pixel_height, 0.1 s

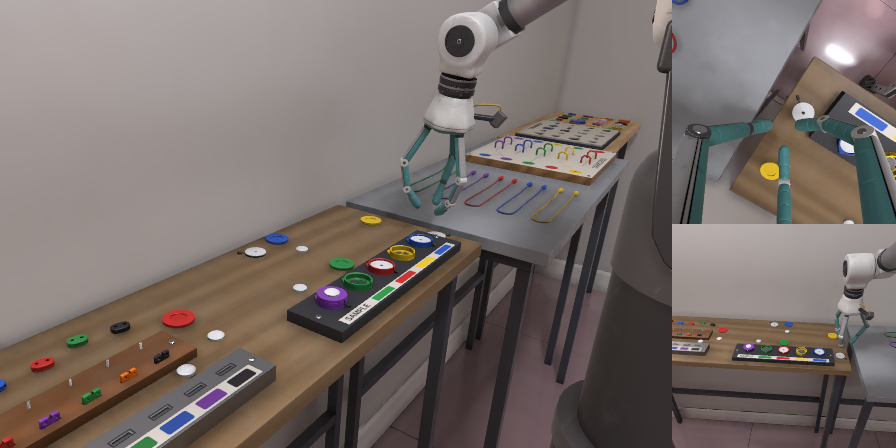R 190 319 970, -6 99 13, -54 7 -84, 33, tips 0 -23 199, 19 11 199, -19 12 198. Base. Camera 374, 2 35 93, 100 -6 0

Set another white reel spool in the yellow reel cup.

R436210048486495493508t500497501i504502501m496502501 B500500500
